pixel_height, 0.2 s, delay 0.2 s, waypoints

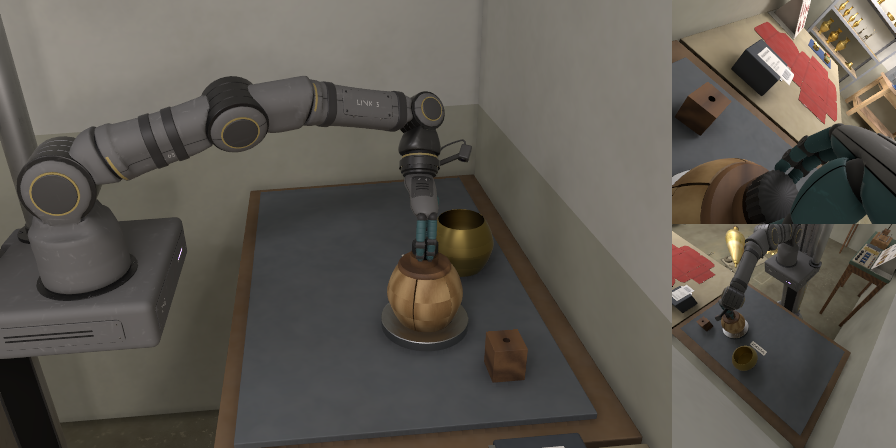R 120 522 916, 0 100 0, -12 0 -99, 49, tips 13 7 105, 18 68 105, 3 69 106. Base. Camera 694, -2 46 89, 100 5 0

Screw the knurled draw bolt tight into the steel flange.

R426244172500411500501t500500500i500502500m501501500 B500500500
